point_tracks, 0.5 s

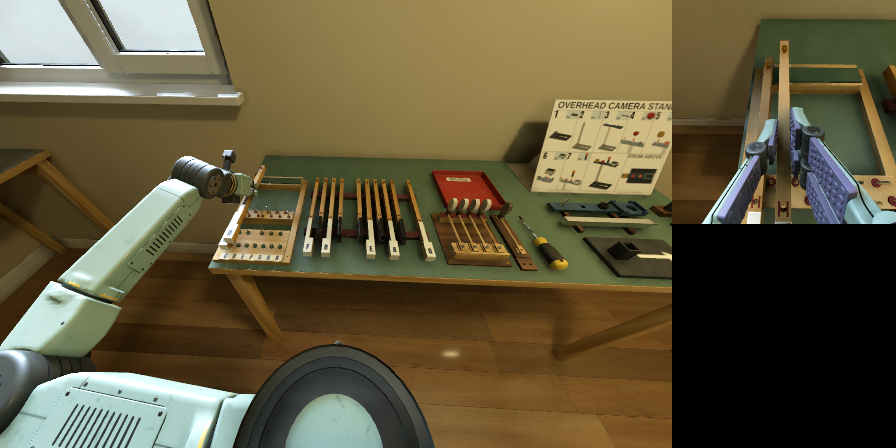R -267 -107 694, 3 -6 100, 100 3 -3, 12. Camera 518, 0 -69 -73
0: (229.6, 184.1, 0.574)
1: (243.9, 188.3, 0.694)
2: (254.0, 188.6, 0.694)

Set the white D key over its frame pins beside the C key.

0: (230.9, 186.9, 0.582)
1: (245.6, 190.6, 0.702)
2: (254.1, 190.8, 0.701)
